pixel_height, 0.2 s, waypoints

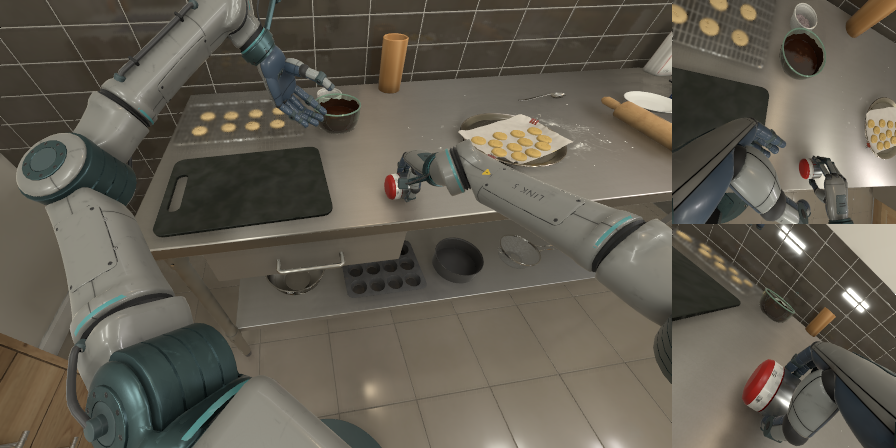R 169 443 524, -6 97 25, -13 -26 96, 55, tips 16 11 123, 21 80 123, 3 81 123, -12 72 120, -28 74 108. L -26 256 567, 88 38 -29, 20 -84 -50, 76, tips 15 -2 122, 21 -93 122, 4 -93 123, -12 -93 119, -28 -93 103. Camera 475, 0 75 66, 100 0 0

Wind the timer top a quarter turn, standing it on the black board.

R404182036500500500485t502534490i500477496m501484496r500500500l500500500 L323099220t500500500i500500500r500500500l500500500
